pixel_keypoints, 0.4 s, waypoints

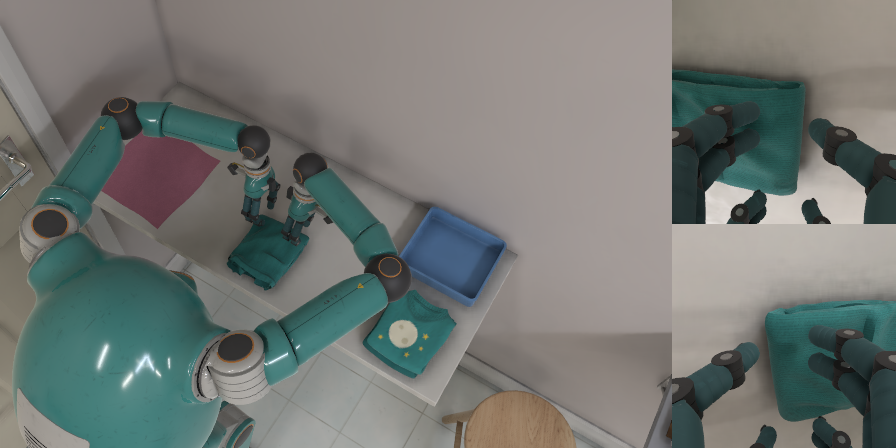R -85 14 1646, -13 55 82, -53 67 -53, 36, tips 0 -27 146, 12 26 147, -12 26 147. L -175 -30 1670, 1 63 78, 52 -67 53, 36, tips 0 27 145, 12 -26 147, -12 -26 147. Base. Camera 2280, 1 -51 -86

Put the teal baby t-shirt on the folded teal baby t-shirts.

R472470526472503523458528518t500500500i500500500m500500500 L428437525437478522423501517t500500500i500500500m500500500 B500500500
